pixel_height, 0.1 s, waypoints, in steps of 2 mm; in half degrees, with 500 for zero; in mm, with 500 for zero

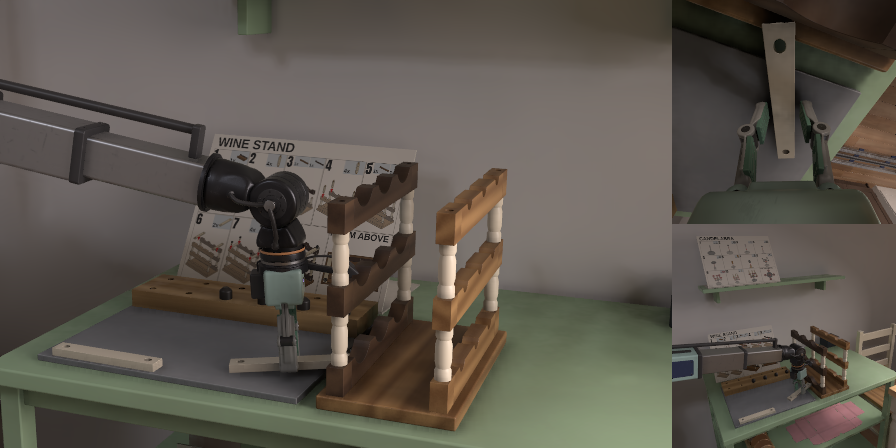R -60 504 1308, 6 100 -1, -1 -1 -100, 38. Camera 1336, 0 23 97, 100 -1 0

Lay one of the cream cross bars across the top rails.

R289355417500500500462
